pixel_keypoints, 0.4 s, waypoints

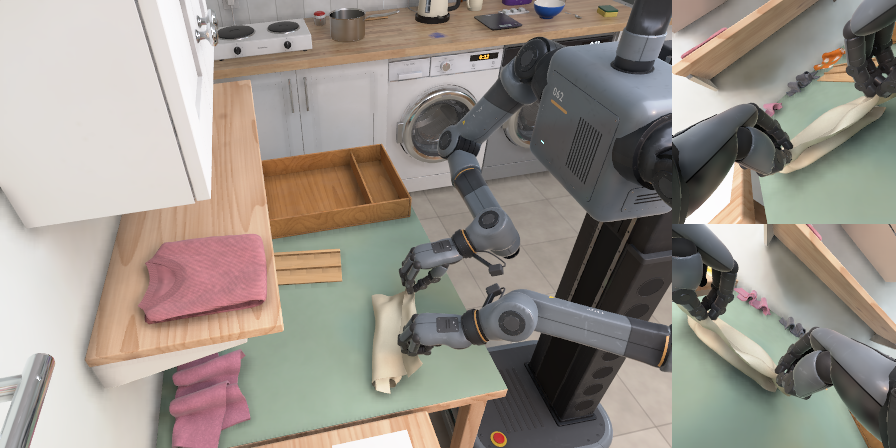R 180 145 1071, -30 76 58, -95 -20 -22, 0, tips 17 45 121, 24 56 124, 6 56 124, -13 51 121. L 159 249 955, -29 67 69, 95 30 11, 0, tips 17 -44 121, 24 -57 124, 6 -53 122, -14 -43 57. Base. Camera 1699, -5 -77 -64

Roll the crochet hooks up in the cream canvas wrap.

R603544509581600507574597507t503517492i499487495m500493497r500501500 L608641508582688506573684506t503482492i499511496m500506497r500500500 B500500500
